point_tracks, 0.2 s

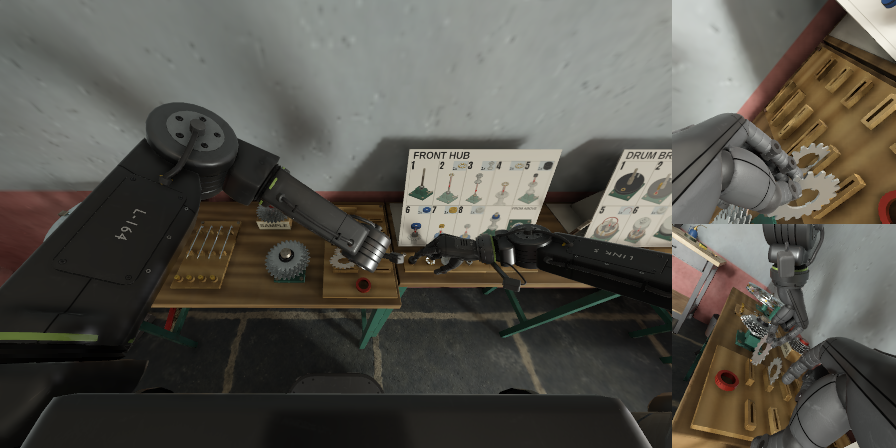R 226 101 557, -42 56 72, -85 -52 -10, 36, tips 13 6 104, 13 73 105, 5 37 63, -8 34 56, -18 33 50. L 35 79 595, -14 63 76, 6 77 -63, 0, tips 12 -33 104, 20 -42 105, 6 -43 105, -8 -34 49, -18 -33 44. Base. Head 0 52. Camera 1477, 0 -61 -79
0: (466.5, 239.0, 0.471)
1: (435.1, 269.1, 0.559)
2: (416.7, 257.8, 0.554)
3: (0.013, 0.006, 0.104)
4: (0.013, 0.073, 0.105)
5: (0.005, 0.037, 0.063)
6: (-0.008, 0.034, 0.056)
7: (-0.018, 0.033, 0.050)
10: (358.2, 224.2, 0.504)
11: (348.7, 255.9, 0.589)
12: (347.9, 249.4, 0.602)
13: (0.012, -0.033, 0.104)
14: (0.020, -0.042, 0.105)
15: (0.006, -0.043, 0.105)
16: (-0.008, -0.034, 0.049)
17: (-0.018, -0.033, 0.044)
base: (0.000, 0.000, 0.000)
head: (0.002, 0.906)

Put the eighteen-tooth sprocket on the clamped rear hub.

0: (466.3, 239.0, 0.471)
1: (434.9, 269.0, 0.559)
2: (416.5, 257.7, 0.554)
10: (336.8, 214.7, 0.496)
11: (339.3, 251.8, 0.573)
12: (337.4, 246.0, 0.587)
13: (0.014, -0.048, 0.098)
14: (0.017, -0.034, 0.102)
15: (0.005, -0.036, 0.102)
16: (-0.008, -0.035, 0.048)
17: (-0.018, -0.034, 0.043)
